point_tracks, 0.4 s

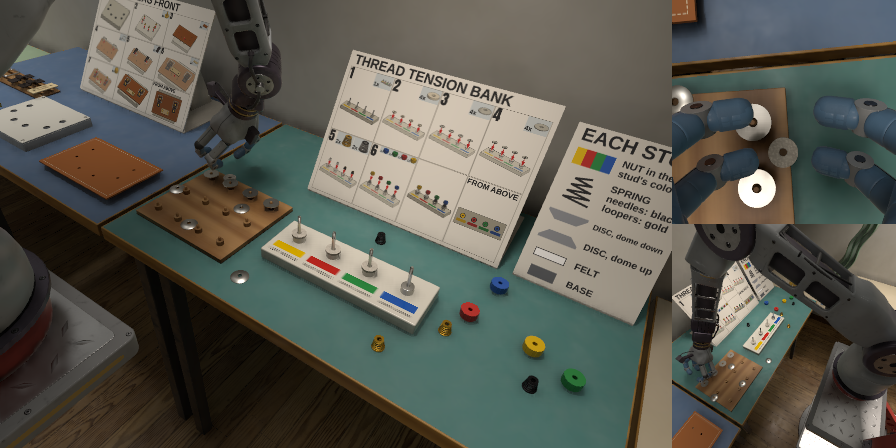R -243 -146 996, -45 48 75, 61 -46 65, 35, tips 18 -25 131, 18 25 131, -18 26 131, -18 -25 130. Base. Camera 575, 6 -78 -62
0: (237.0, 117.9, 0.905)
1: (210.6, 159.3, 0.978)
2: (230.3, 150.0, 1.014)
3: (0.018, -0.025, 0.131)
4: (0.018, 0.025, 0.131)
5: (-0.018, 0.026, 0.131)
6: (-0.018, -0.025, 0.130)
base: (0.000, 0.000, 0.000)

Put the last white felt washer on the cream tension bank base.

0: (237.6, 120.7, 0.908)
1: (210.8, 161.3, 0.981)
2: (230.6, 151.9, 1.017)
4: (0.018, 0.026, 0.131)
6: (-0.018, -0.026, 0.131)
